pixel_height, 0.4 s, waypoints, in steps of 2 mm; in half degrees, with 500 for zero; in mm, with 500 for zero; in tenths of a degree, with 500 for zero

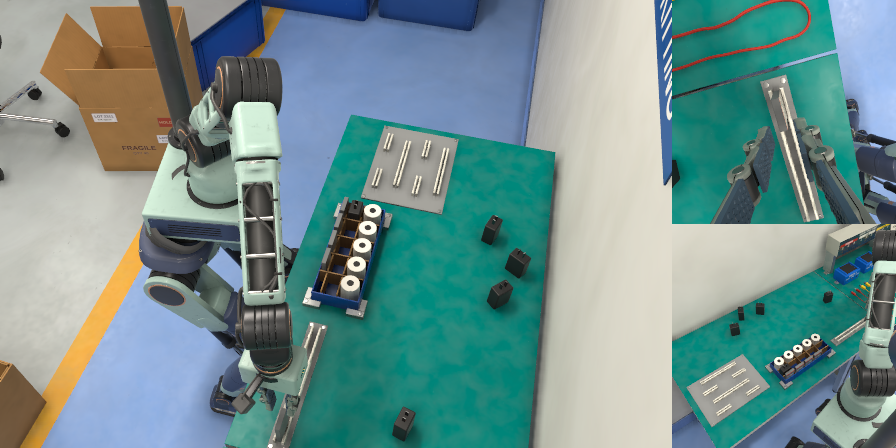R -103 1095 458, 0 100 1, -96 0 27, 26. Base. Camera 2000, 0 79 62, 100 0 0

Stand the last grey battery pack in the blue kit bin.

R278410452499500500500
